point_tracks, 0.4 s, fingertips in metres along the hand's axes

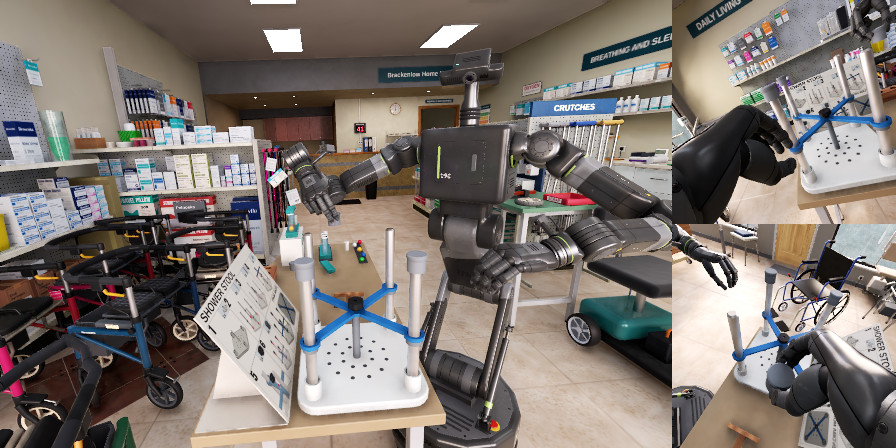R -9 -23 885, 46 85 26, 8 26 -96, 28, tips 15 24 124, 23 67 125, 7 67 125, -10 42 56, -22 42 51. L 312 126 644, -55 75 36, 83 42 37, 13, tips 15 -33 124, 21 -60 125, 4 -60 125, -12 -61 121, -28 -63 110. Base. Camera 552, -4 -96 -26
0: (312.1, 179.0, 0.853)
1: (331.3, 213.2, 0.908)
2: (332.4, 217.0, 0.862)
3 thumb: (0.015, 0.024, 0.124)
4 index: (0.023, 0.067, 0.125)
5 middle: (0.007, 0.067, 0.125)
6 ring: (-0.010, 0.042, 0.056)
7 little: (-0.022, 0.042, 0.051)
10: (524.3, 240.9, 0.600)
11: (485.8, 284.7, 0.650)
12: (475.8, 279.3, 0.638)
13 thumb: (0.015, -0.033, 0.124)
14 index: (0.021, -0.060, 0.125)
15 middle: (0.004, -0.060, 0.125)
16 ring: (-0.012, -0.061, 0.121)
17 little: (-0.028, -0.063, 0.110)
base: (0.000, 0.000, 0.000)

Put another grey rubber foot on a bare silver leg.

0: (291.2, 171.6, 0.787)
1: (314.2, 210.8, 0.819)
2: (310.6, 213.7, 0.788)
3 thumb: (0.018, 0.043, 0.119)
4 index: (0.022, 0.057, 0.122)
5 middle: (0.006, 0.058, 0.122)
7 little: (-0.021, 0.041, 0.052)
10: (524.4, 240.8, 0.600)
11: (485.8, 284.6, 0.650)
12: (475.8, 279.2, 0.638)
14 index: (0.021, -0.060, 0.126)
16 ring: (-0.012, -0.060, 0.122)
